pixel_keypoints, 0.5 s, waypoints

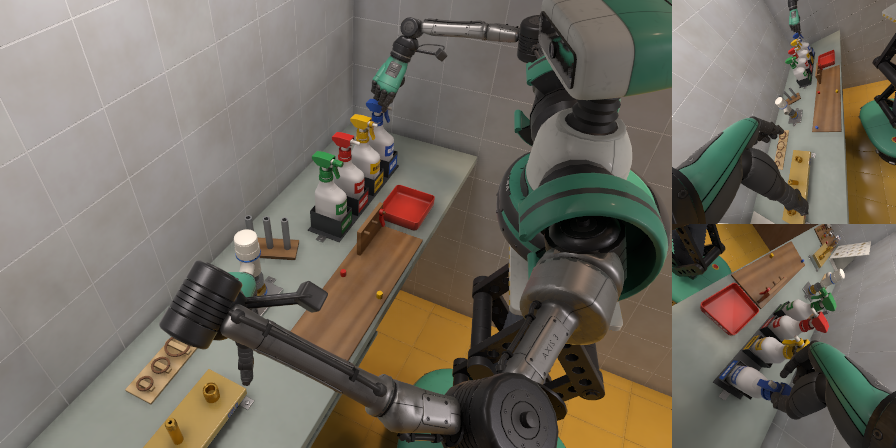R 152 -351 1509, -9 47 88, -48 75 -45, 14, tips 15 27 125, 15 67 126, 6 44 71, -10 40 66, -22 39 59. L -117 148 680, 1 74 67, 11 66 -74, 96, tips 15 12 123, 21 -106 124, 4 -106 125, -13 -107 122, -28 -104 102. Base. Camera 1823, -2 -74 -67

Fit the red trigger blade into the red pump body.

R562291445555335446551343448t500500500i500499500m500500503r500500501l501500501 L398573499 B500500500
